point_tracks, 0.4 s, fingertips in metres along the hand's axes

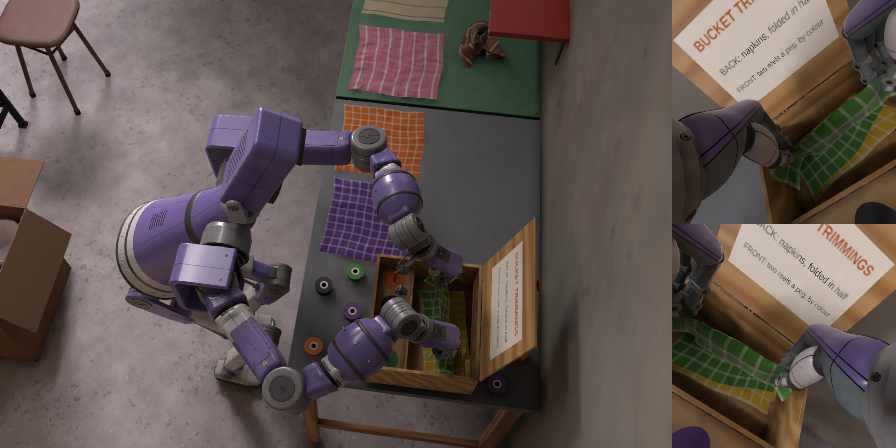R 247 290 1742, 1 49 87, 100 5 -4, 0, tips 14 38 126, 21 53 126, 3 50 126, -12 47 122. L 266 144 1825, 1 49 87, -98 -16 10, 0, tips 15 -37 125, 22 -49 125, 4 -47 125, -13 -47 122. Base. Camera 2583, -1 -49 -87
0: (444.0, 325.6, 1.638)
1: (433.7, 343.8, 1.743)
2: (442.1, 344.2, 1.742)
3 thumb: (0.014, 0.038, 0.126)
4 index: (0.021, 0.053, 0.126)
5 middle: (0.003, 0.050, 0.126)
6 ring: (-0.012, 0.047, 0.122)
10: (447.2, 259.0, 1.720)
11: (437.2, 279.8, 1.826)
12: (445.2, 281.1, 1.824)
13 thumb: (0.015, -0.037, 0.125)
14 index: (0.022, -0.049, 0.125)
15 middle: (0.004, -0.047, 0.125)
16 ring: (-0.013, -0.047, 0.122)
base: (0.000, 0.000, 0.000)

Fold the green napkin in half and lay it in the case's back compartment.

0: (444.1, 325.5, 1.636)
1: (433.8, 343.7, 1.741)
2: (442.2, 344.1, 1.740)
3 thumb: (0.016, 0.053, 0.121)
4 index: (0.020, 0.044, 0.123)
5 middle: (0.004, 0.044, 0.124)
6 ring: (-0.012, 0.048, 0.122)
10: (447.5, 258.7, 1.718)
11: (437.5, 279.6, 1.823)
12: (445.4, 280.9, 1.821)
13 thumb: (0.016, -0.051, 0.121)
14 index: (0.020, -0.042, 0.122)
15 middle: (0.004, -0.045, 0.124)
